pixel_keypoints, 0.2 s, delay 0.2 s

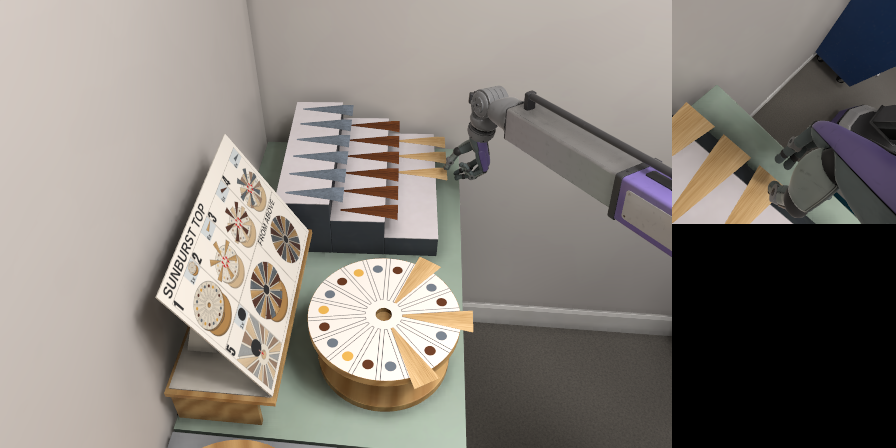R 303 -138 1619, -67 49 56, 74 49 46, 24, tips 15 28 122, 24 67 123, 7 67 122, -9 31 78, -19 32 70. Base. Camera 1109, -4 -72 -69

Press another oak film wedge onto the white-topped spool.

R643382503602415504611426502t500504499i500496500m500497501r500500500l501500500 B500500500
